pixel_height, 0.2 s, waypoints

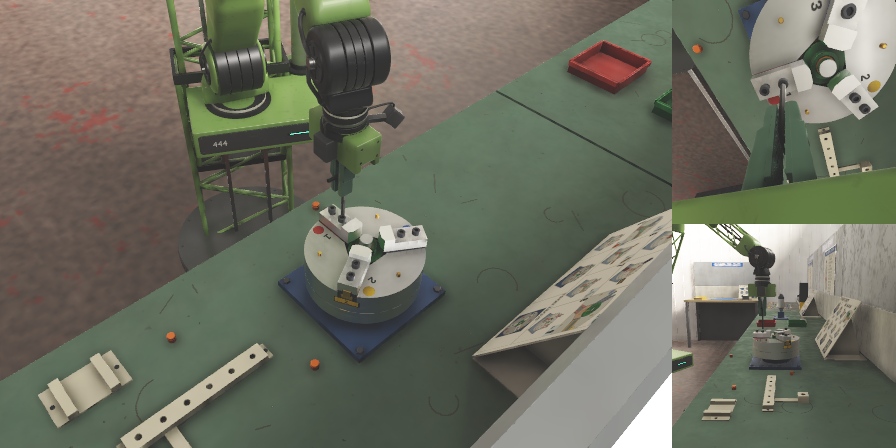R 25 640 689, 0 100 0, 62 0 -78, 5. Base. Camera 838, 2 72 70, 100 -2 0

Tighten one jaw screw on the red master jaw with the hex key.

R341192197500459500495 B500500500
